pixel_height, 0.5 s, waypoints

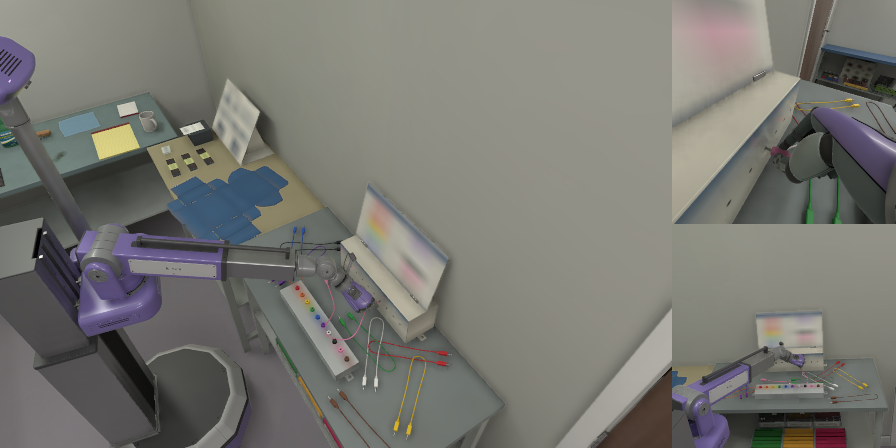R 91 1314 945, 40 87 29, 60 0 -80, 0, tips 16 43 121, 16 65 123, 7 33 70, -8 29 64, -17 31 56. Base. Camera 1392, -2 70 71, 100 3 0

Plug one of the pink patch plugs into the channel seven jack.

R368303078t501516493i503481495m500500499r500500499l501500501 B500500500
